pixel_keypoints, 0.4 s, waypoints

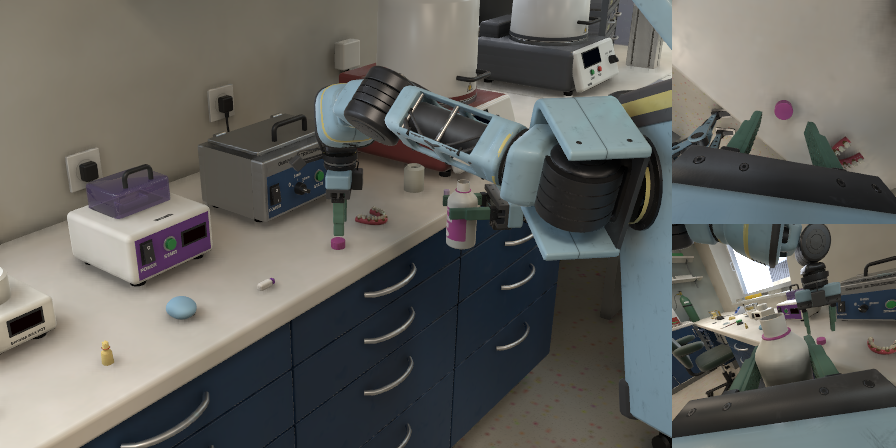R 220 -32 1521, -100 4 -6, -7 -40 91, 55. L 9 -3 1627, 1 91 41, 8 -41 91, 60. Camera 1561, -1 -91 -41

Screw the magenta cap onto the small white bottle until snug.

R677470500619484502611463498 L500445511502517506500537516
